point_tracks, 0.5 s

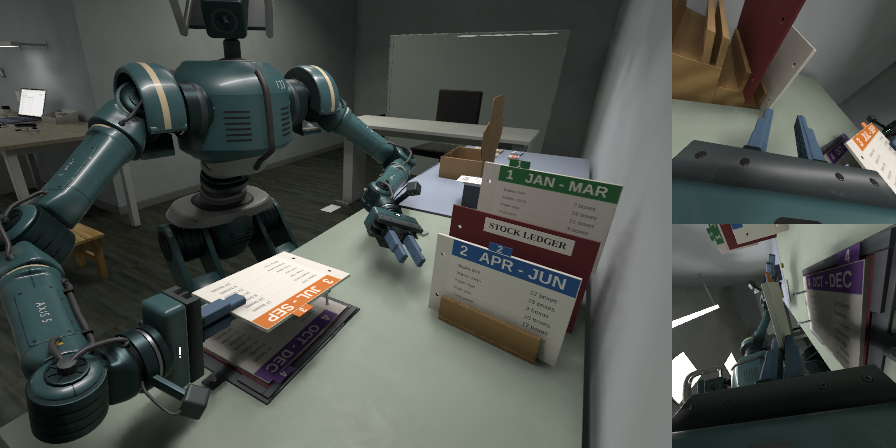R -142 116 523, 53 -23 81, -7 95 32, 5. L 141 63 707, 22 60 -77, -88 -22 -42, 31. Base. Camera 410, 1 -92 -39
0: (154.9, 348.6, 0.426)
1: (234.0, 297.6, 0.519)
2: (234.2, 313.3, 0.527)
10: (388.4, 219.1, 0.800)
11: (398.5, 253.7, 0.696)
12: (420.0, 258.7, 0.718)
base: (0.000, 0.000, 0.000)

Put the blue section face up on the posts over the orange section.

0: (154.2, 359.9, 0.430)
1: (232.7, 309.5, 0.525)
2: (232.9, 321.8, 0.531)
10: (369.9, 239.9, 0.759)
11: (407.3, 270.5, 0.663)
12: (424.8, 263.2, 0.695)
